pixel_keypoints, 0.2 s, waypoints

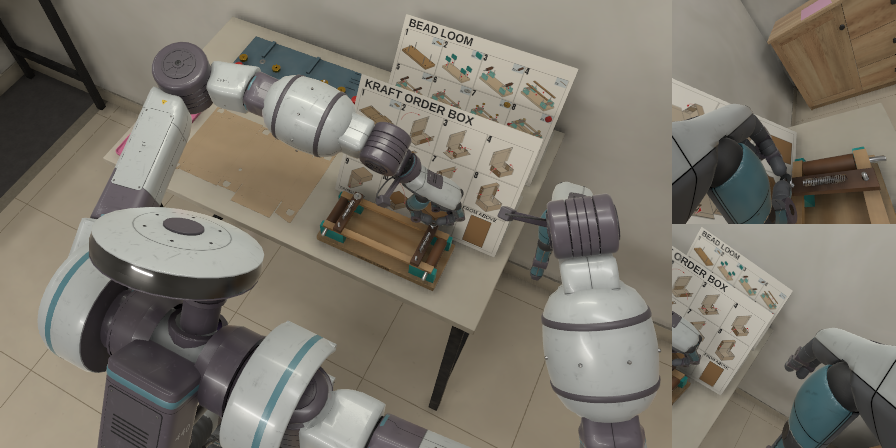R 374 24 1074, 4 53 85, 47 -76 45, 119, tips 21 -14 152, 30 130 154, 6 130 155. L 219 -5 1374, 4 53 85, -99 -5 9, 0, tips 24 -42 134, 27 -70 136, 9 -55 83. Base. Camera 2068, -5 -53 -85

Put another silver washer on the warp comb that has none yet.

Rt500500500i500500500 L602450501593496501600496501t500497499i500503499m500501501 B500500500
